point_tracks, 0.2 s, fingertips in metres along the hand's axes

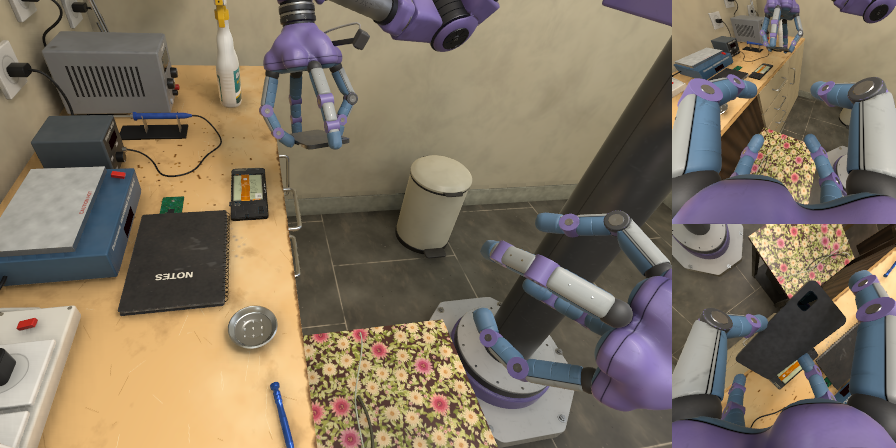R -42 -165 716, 11 93 35, -93 22 -29, 70, tips 0 -45 179, 116 0 177, 0 45 178, -116 0 177. L 205 55 438, -54 -37 76, 54 -84 -3, 105, tips 0 63 179, 63 0 179, 0 -62 179, -62 0 179. Camera 1264, 8 -72 -68
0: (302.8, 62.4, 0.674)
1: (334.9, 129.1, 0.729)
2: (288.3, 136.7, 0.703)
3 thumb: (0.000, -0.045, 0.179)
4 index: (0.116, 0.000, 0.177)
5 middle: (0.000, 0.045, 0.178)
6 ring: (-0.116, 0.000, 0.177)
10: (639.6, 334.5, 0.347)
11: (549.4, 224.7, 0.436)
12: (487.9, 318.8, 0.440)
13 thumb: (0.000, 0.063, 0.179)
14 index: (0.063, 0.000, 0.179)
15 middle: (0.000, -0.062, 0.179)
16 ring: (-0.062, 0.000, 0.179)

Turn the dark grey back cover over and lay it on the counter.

0: (289.5, 55.1, 0.706)
1: (315.3, 120.0, 0.767)
2: (277.5, 124.8, 0.748)
3 thumb: (0.000, -0.027, 0.172)
5 middle: (0.000, 0.022, 0.169)
6 ring: (-0.117, 0.000, 0.176)
10: (638.2, 336.9, 0.350)
11: (550.0, 225.8, 0.437)
12: (487.5, 318.8, 0.442)
13 thumb: (0.000, 0.062, 0.179)
